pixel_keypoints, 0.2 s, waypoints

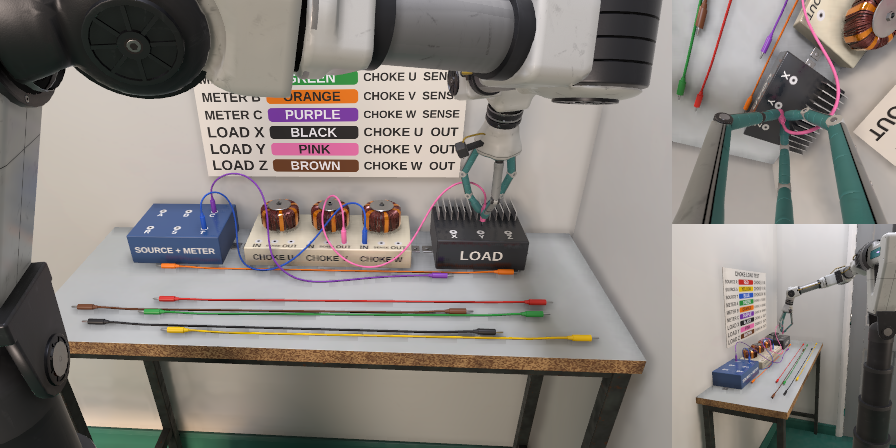R 295 -30 1025, 3 73 68, 7 -68 73, 5, tips 0 -13 199, 6 3 199, -6 4 198. Base. Camera 616, -3 -87 -50

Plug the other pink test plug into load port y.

R654411517644490513644481509t500507498i490495496m508494497 B500501500
